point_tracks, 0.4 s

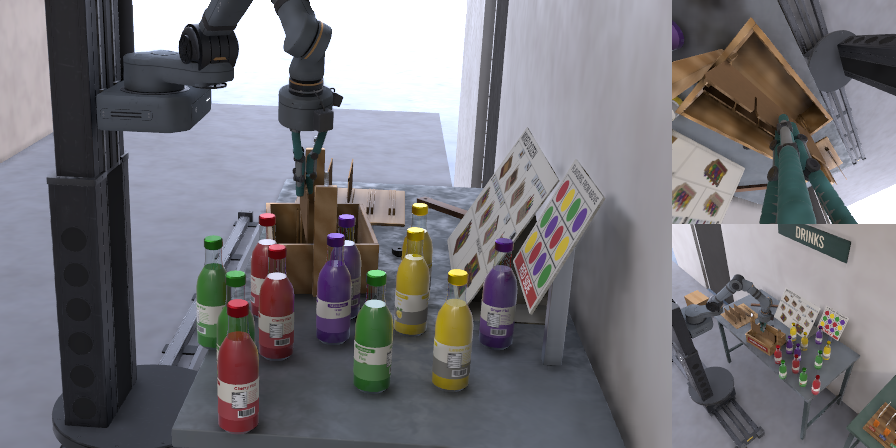R -64 -70 1796, -4 88 48, -100 0 -9, 7. Base. Camera 660, 3 -95 -31
0: (303.7, 129.4, 1.738)
1: (309.0, 186.8, 1.797)
2: (294.9, 186.7, 1.794)
base: (0.000, 0.000, 0.000)

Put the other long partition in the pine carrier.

0: (303.6, 134.8, 1.742)
1: (307.0, 191.9, 1.800)
2: (296.7, 191.9, 1.798)
